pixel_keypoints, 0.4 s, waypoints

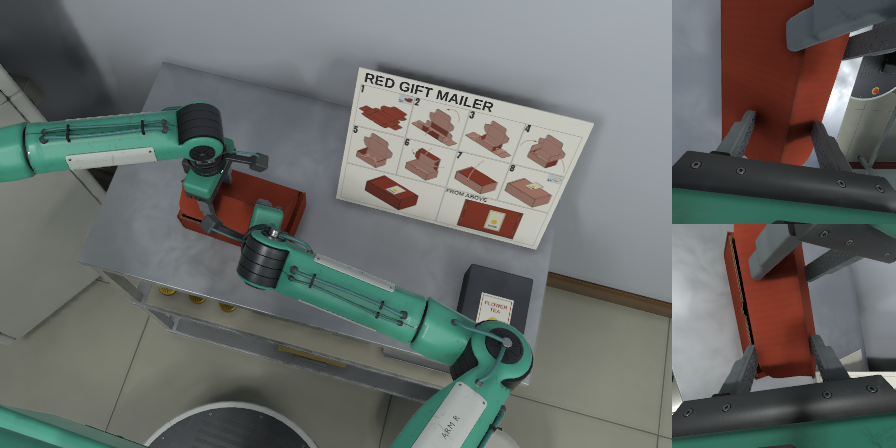R -141 -2 1194, -16 -27 95, 28 -93 -22, 62. L -219 -54 1212, -3 43 90, -33 84 -42, 66. Base. Camera 1263, 1 -35 -94

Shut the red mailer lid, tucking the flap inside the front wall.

R422551517419523514427470499 L369419499374484510390428499 B500500500
